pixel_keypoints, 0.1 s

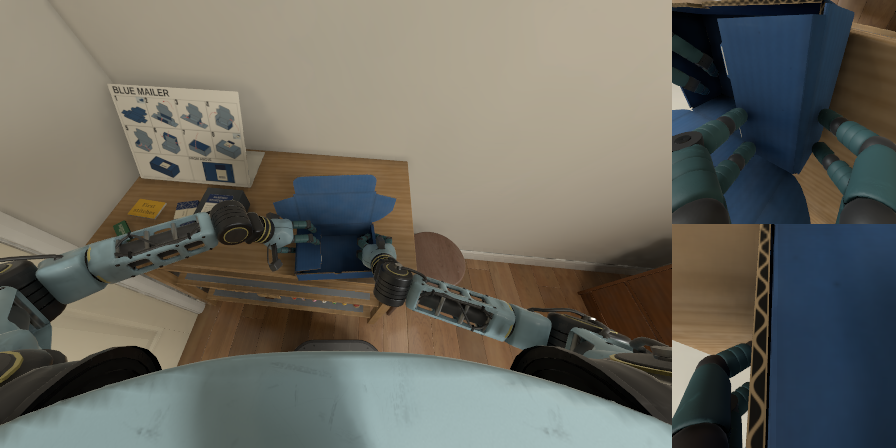R 106 55 665, -4 -30 95, -100 4 -3, 6, tips 18 -12 129, 19 10 128, -19 10 129, -19 -12 129. L -92 45 624, 52 21 83, -84 32 44, 63, tips 19 38 131, 19 -41 131, -19 -36 131, -19 37 131. Base. Head 0 58. Camera 1425, 0 -53 -85

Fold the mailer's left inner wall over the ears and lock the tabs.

R543561522538528514532528514t500504499i500497499m500494498r500508497 L448509517457529513479522548t500493500i500510500m500509500r500491499 B500500500
